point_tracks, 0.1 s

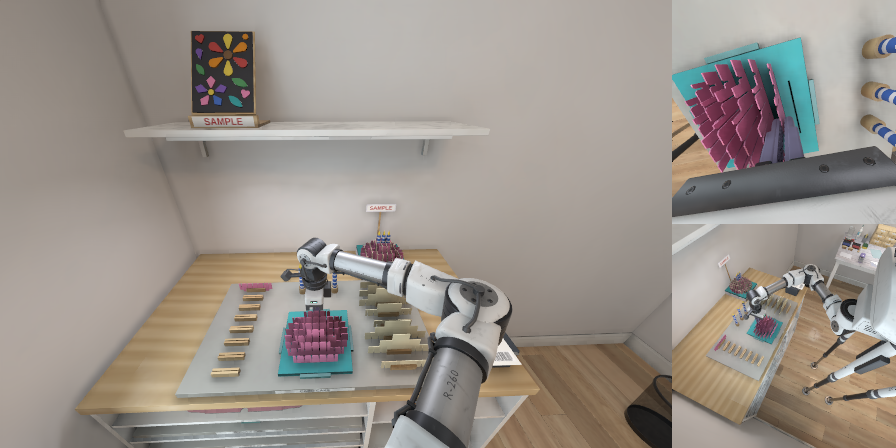R -59 270 689, 0 87 49, -2 -49 87, 5. Base. Camera 654, 0 -87 -49
0: (314.0, 281.9, 0.630)
1: (315.7, 314.4, 0.678)
2: (316.2, 307.7, 0.699)
base: (0.000, 0.000, 0.000)

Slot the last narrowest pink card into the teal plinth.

0: (313.8, 279.7, 0.625)
1: (315.6, 312.8, 0.672)
2: (316.1, 305.5, 0.696)
